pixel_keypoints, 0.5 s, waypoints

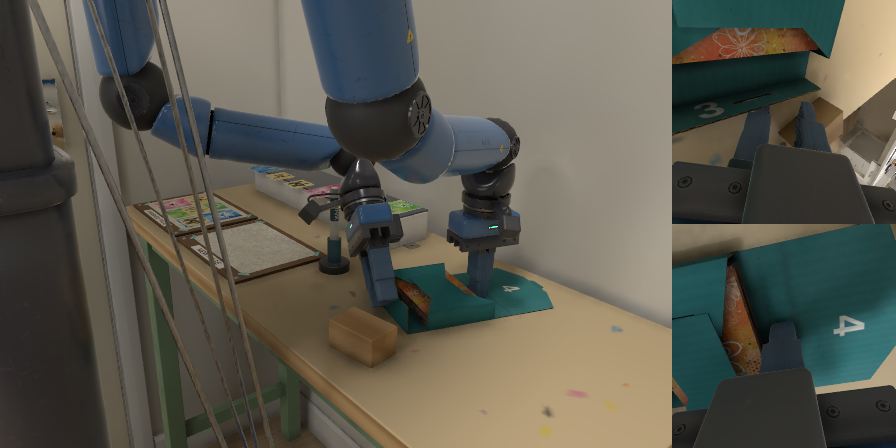R 220 97 895, 1 94 35, 95 -12 29, 0. L 67 101 818, 18 94 -30, 18 -33 -92, 26. Base. Camera 410, 0 -94 -34

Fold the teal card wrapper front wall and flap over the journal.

R645492502632602501645599503 L528496511551605507540618510 B500500500
